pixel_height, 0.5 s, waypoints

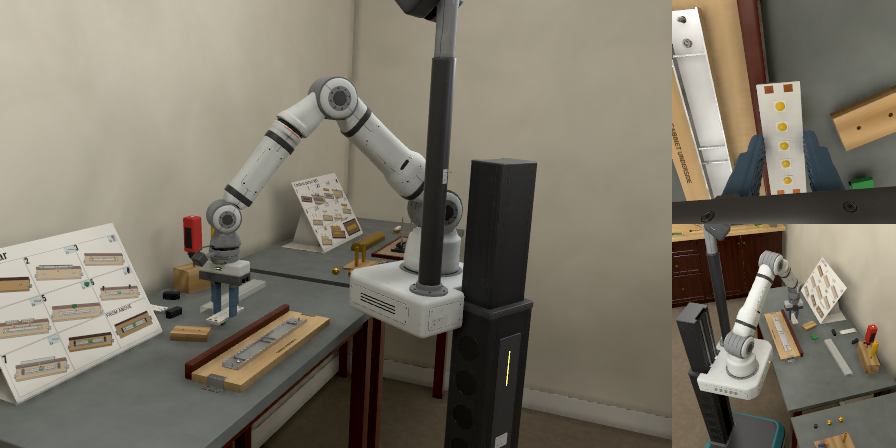R -243 491 1371, 1 100 1, -92 0 40, 33. Base. Camera 587, 1 20 98, 100 -3 0

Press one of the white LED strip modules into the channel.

R226333069499501500468 B500500500
